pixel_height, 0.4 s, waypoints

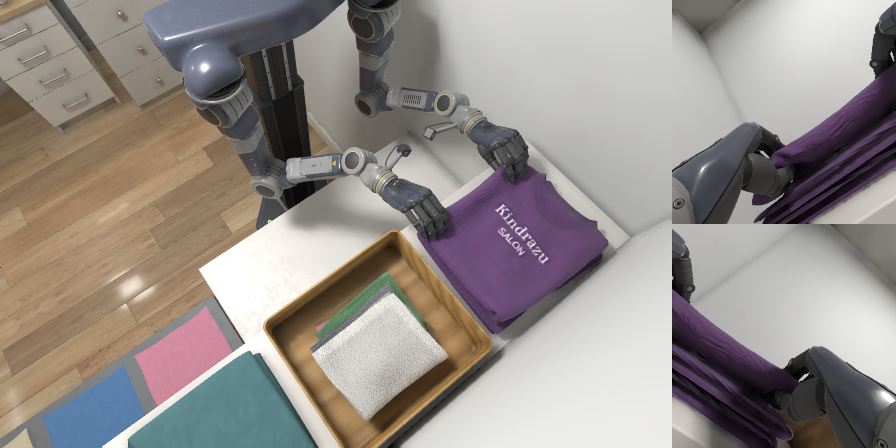R 219 828 324, 58 43 -69, 30 -90 -30, 4, tips 15 42 122, 22 62 126, 4 60 125, -13 57 122, -28 57 110. L 392 830 449, 46 42 -78, -19 91 38, 2, tips 19 -43 122, 22 -61 126, 4 -59 125, -12 -55 122, -28 -56 109. Base. Camera 1286, 0 93 37, 100 0 0

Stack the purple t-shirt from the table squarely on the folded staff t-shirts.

R436226457500500500496t503516493i498487495m500493497r500498499 L507175455500500500498t499482492i499516494m500506497r500501499l500500500 B500500500
